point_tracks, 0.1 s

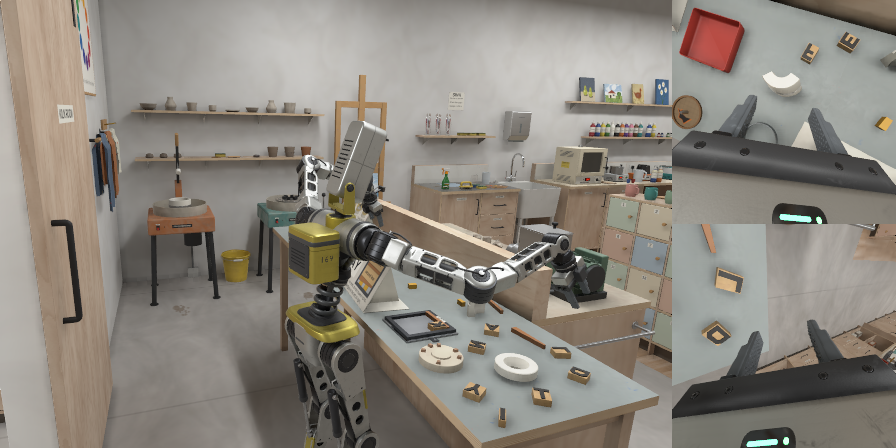R 757 227 1438, 51 81 29, 69 -58 43, 61. L 193 -17 2218, 27 74 61, 48 45 -75, 70. Base. Camera 745, 2 -97 -23
0: (565.2, 265.8, 1.403)
1: (573.1, 304.8, 1.420)
2: (585.2, 287.8, 1.455)
10: (369.7, 200.0, 2.144)
11: (380.6, 223.6, 2.184)
12: (370.2, 215.3, 2.252)
base: (0.000, 0.000, 0.000)

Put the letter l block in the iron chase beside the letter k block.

0: (562.0, 272.5, 1.414)
1: (571.5, 311.8, 1.424)
2: (579.9, 295.0, 1.469)
10: (369.7, 200.1, 2.144)
11: (380.6, 223.7, 2.184)
12: (370.2, 215.4, 2.252)
